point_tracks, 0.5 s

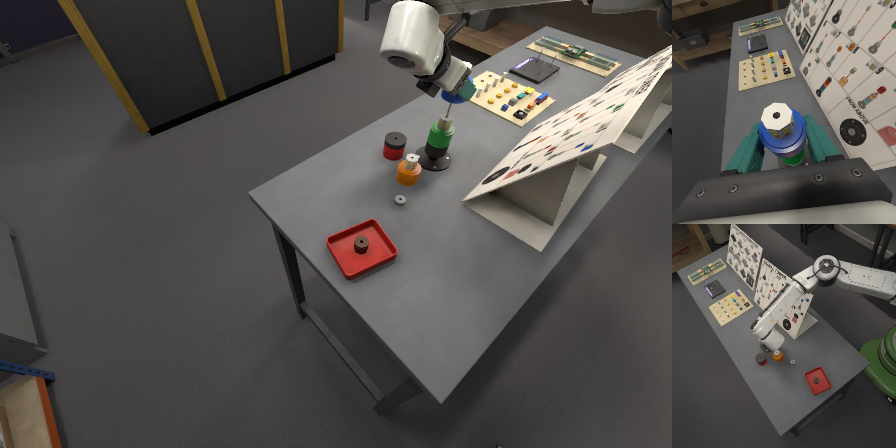R 258 -294 636, 65 -2 76, 58 66 -48, 55. Base. Head -36 54. Camera 546, 0 -59 -81
0: (433.5, 63.5, 0.545)
1: (443.0, 77.7, 0.654)
2: (470.1, 93.0, 0.618)
base: (0.000, 0.000, 0.000)
head: (-0.627, 0.943)

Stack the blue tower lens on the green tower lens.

0: (430.0, 76.4, 0.565)
1: (441.0, 88.9, 0.672)
2: (464.3, 102.7, 0.640)
head: (-0.626, 0.943)
